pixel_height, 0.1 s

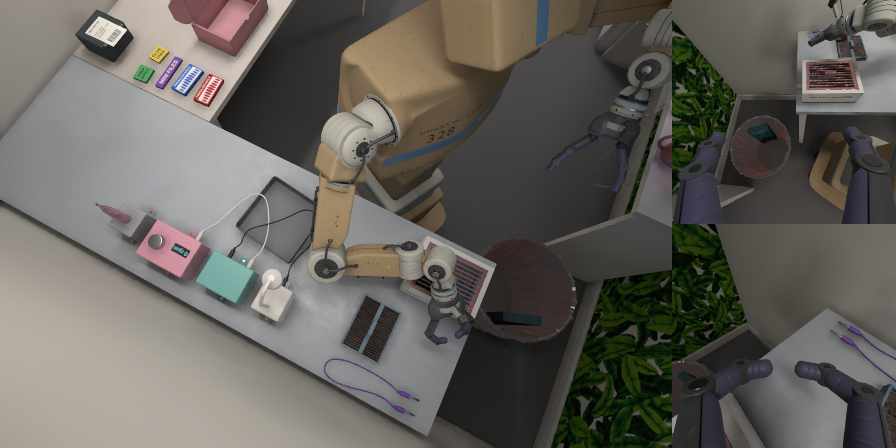R 316 974 -52, 25 61 -75, -95 0 -32, 21, tips 0 -19 130, 0 18 130. L 594 777 323, -19 73 -65, -92 9 37, 126, tips 0 75 146, 0 -74 147. Base. Camera 1087, 2 97 26, 100 -2 0

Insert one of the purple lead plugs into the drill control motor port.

R450342112501498500499t500500500i500500500 L583176309500500500500
